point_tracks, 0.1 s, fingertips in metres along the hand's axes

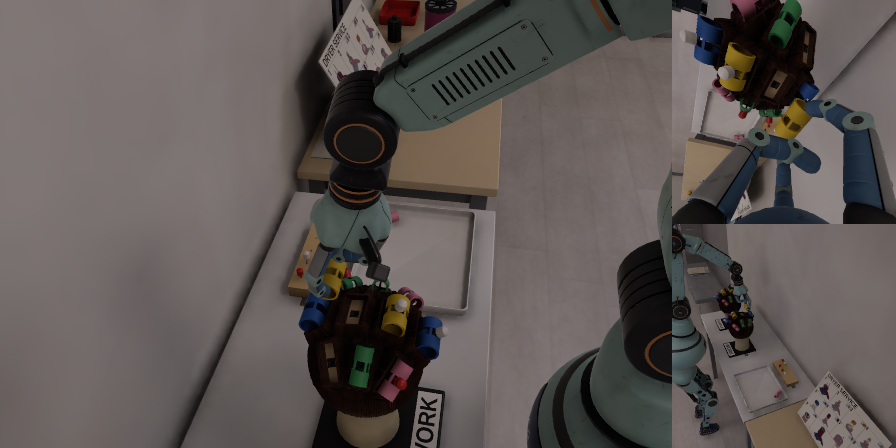R 10 61 781, -7 65 75, -97 -21 9, 51, tips 0 29 102, 31 18 147, -31 17 147. Base. Camera 867, -5 -75 -65
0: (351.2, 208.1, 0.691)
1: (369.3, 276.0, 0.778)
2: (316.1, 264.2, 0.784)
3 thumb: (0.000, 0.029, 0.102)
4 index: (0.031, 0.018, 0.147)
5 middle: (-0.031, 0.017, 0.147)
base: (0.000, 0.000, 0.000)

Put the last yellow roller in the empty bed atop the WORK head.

0: (351.6, 218.7, 0.689)
1: (364.0, 284.3, 0.777)
2: (322.0, 274.9, 0.782)
4 index: (0.026, 0.018, 0.146)
5 middle: (-0.027, 0.016, 0.146)
